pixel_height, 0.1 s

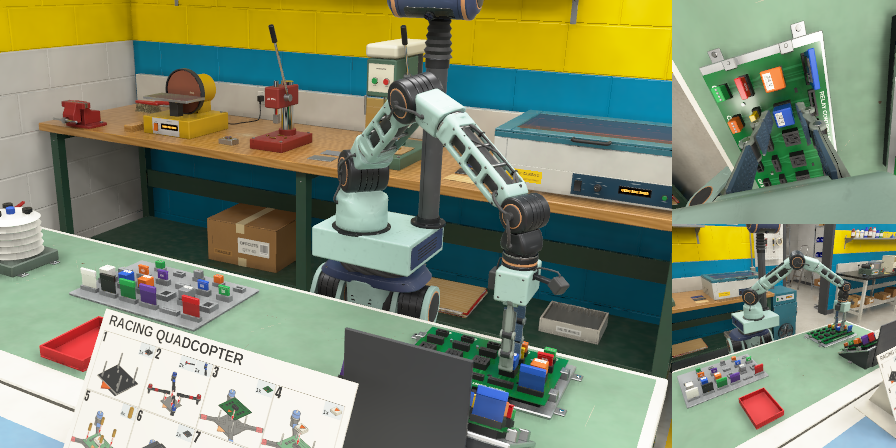R 342 680 1269, 0 100 0, -48 0 -88, 42. Base. Camera 744, 1 32 95, 100 -2 0

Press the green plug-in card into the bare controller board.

R510346078 B500500500
